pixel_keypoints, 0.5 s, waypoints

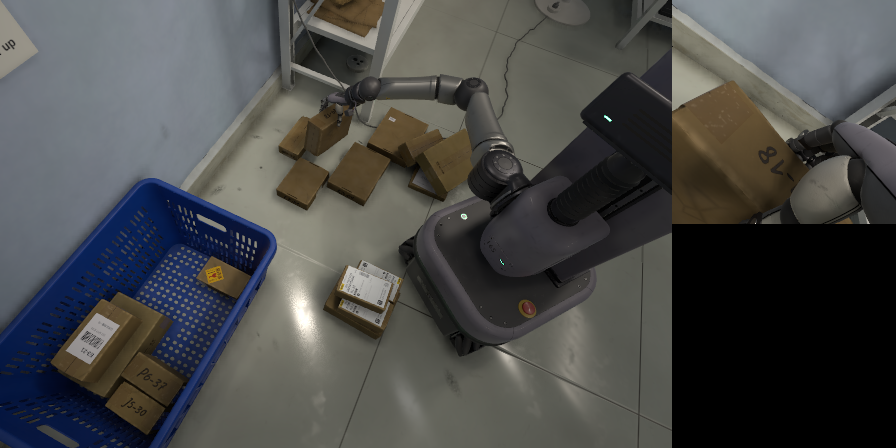R -20 -375 1214, -24 52 82, -76 -63 18, 63, tips 13 1 106, 18 77 107, 3 75 105, -10 76 102. Base. Camera 1104, 10 -45 -89

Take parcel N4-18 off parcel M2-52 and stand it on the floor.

R502301497503347508487333499t500528499i499490501m500488498r500494501 B500500500
